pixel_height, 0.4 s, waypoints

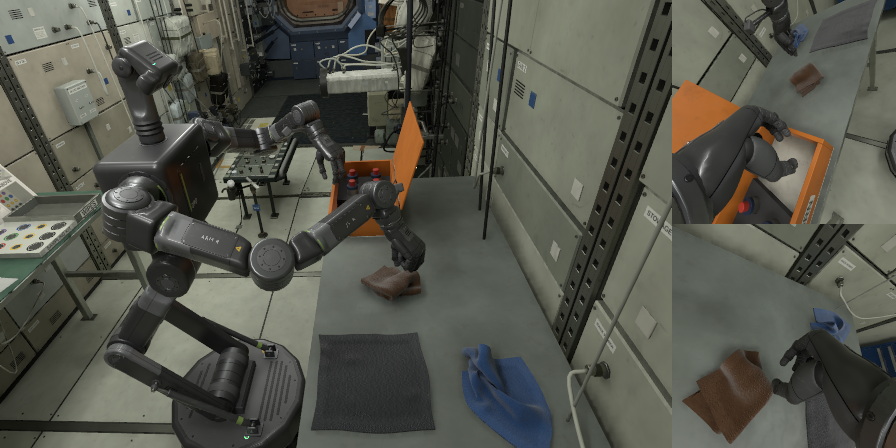R 132 679 815, -15 98 11, 85 18 -49, 13, tips 15 27 124, 16 65 124, 6 44 74, -9 40 65, -21 39 59. L -62 586 1176, 0 100 0, -72 0 69, 36, tips 15 -22 124, 24 -72 125, 6 -72 125, -10 -40 66, -21 -39 60. Base. Camera 797, -4 55 84, 100 7 0

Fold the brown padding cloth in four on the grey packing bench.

R406279065501521506506t500496501i500505501m500500501r500500501l500500501 L329177211500500500501t500500500i500500500m500500500r500500500l500500500 B500500500
